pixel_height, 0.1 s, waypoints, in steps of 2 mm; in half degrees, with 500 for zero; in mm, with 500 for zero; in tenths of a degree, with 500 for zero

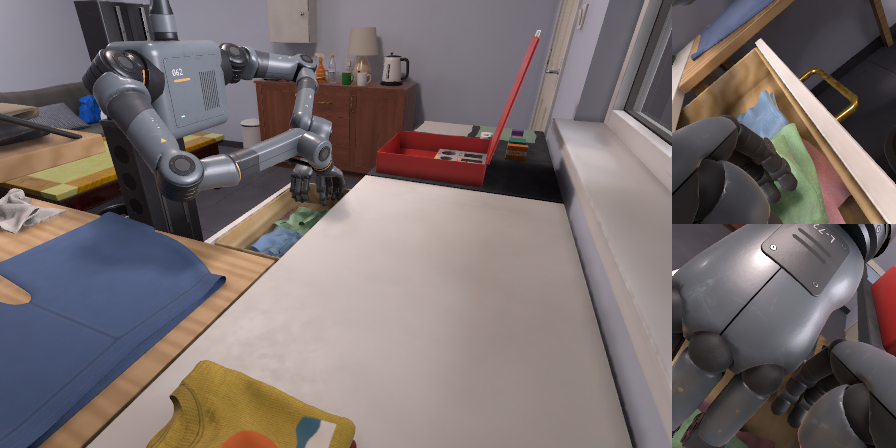R -29 475 1071, 1 100 1, 40 -1 92, 28, tips 17 24 124, 26 69 125, 6 69 124, -15 70 121. L -111 477 1101, -1 100 -1, 39 1 92, 29, tips 17 -25 124, 26 -69 125, 6 -70 124, -15 -69 121. Base. Camera 1199, 0 47 88, 100 0 0

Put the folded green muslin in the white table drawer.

R326185386499499501501t500500500i500500500m500499500r500500500 L300182381500500500499t500500500i500500500m500500500r501501500 B501500500
